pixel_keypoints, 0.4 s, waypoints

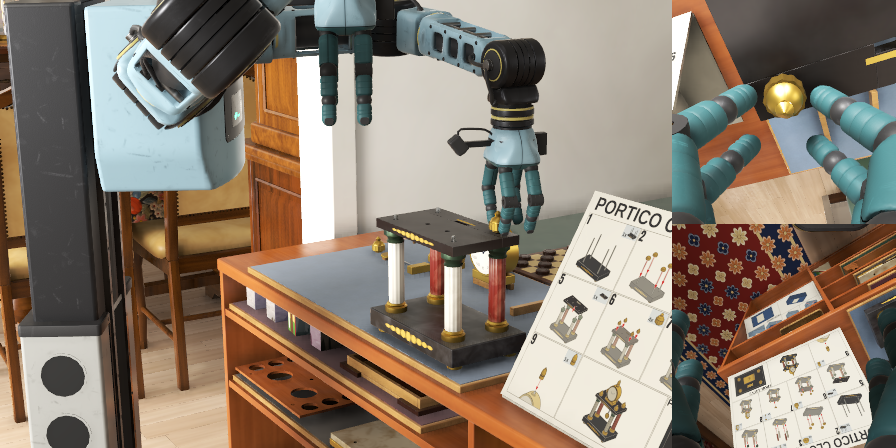R 12 -133 1237, 2 97 25, 1 -25 97, 112, tips 19 -66 131, 19 66 131, -19 66 131, -19 -66 131. L 247 -6 1584, 3 97 25, -19 -24 95, 32, tips 18 24 131, 19 -24 131, -19 -24 131, -19 24 131. Base. Camera 603, -2 -97 -25

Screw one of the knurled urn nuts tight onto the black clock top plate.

R508156500i500500500m500500500 L674368501666486500679498503t500497500i500503500m500502500r500498500 B500500500
